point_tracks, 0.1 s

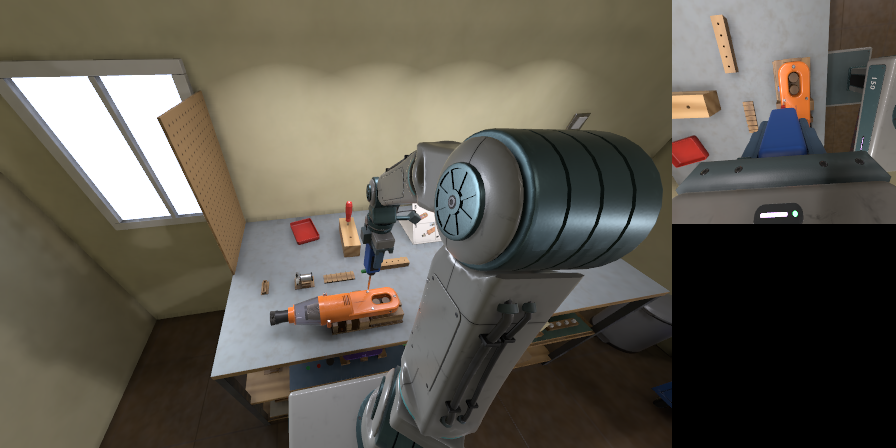R 113 98 655, 0 77 64, 16 63 -76, 42. Base. Head -10 40. Camera 1528, 0 -76 -65
0: (378.6, 225.5, 0.578)
1: (370.6, 249.0, 0.679)
2: (376.9, 264.9, 0.631)
base: (0.000, 0.000, 0.000)
head: (-0.171, 0.701)

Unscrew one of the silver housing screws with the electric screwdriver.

0: (378.4, 226.4, 0.580)
1: (371.0, 251.0, 0.677)
2: (376.1, 264.2, 0.637)
head: (-0.172, 0.701)
